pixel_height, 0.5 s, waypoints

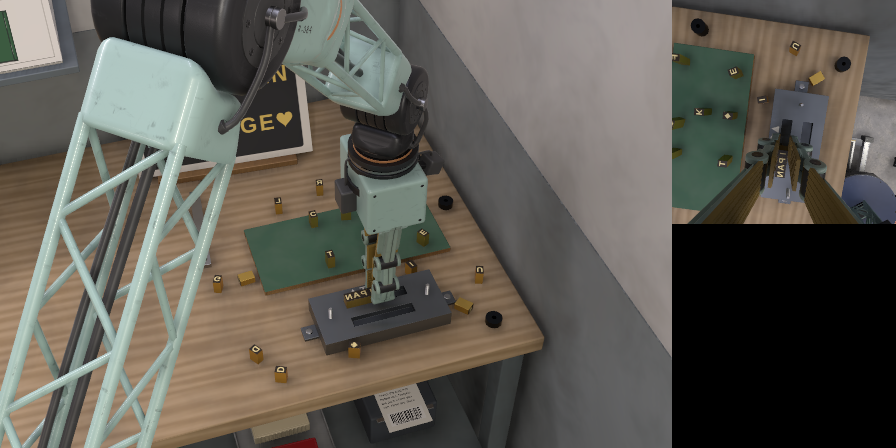R 48 1024 917, 0 100 0, 30 0 -95, 15. Base. Camera 1077, -1 70 71, 100 1 0

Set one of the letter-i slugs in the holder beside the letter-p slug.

R379282053500500500515 B500500500
